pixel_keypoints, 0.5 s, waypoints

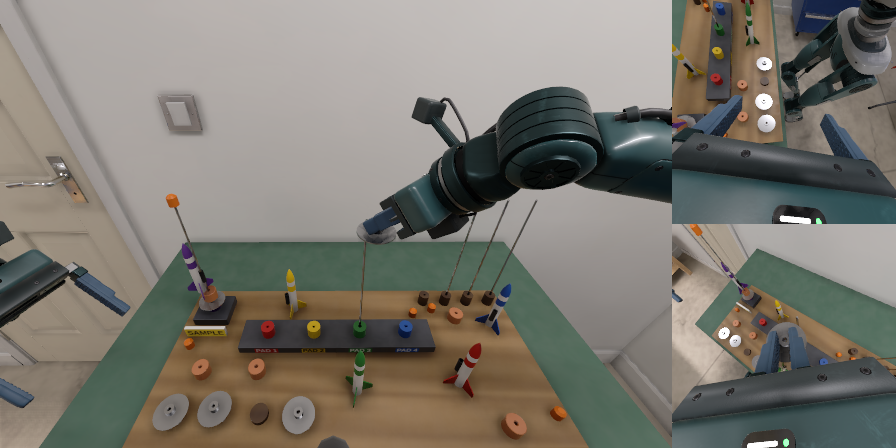R 60 -3 384, -50 30 81, 70 -40 59, 15. L -324 152 338, 69 68 25, -26 55 -80, 110. Base. Head 0 35. Camera 576, 0 -82 -57

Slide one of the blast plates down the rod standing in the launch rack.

R593422610527478595536472571 L147590497179763500287619499 B500500500 E498501
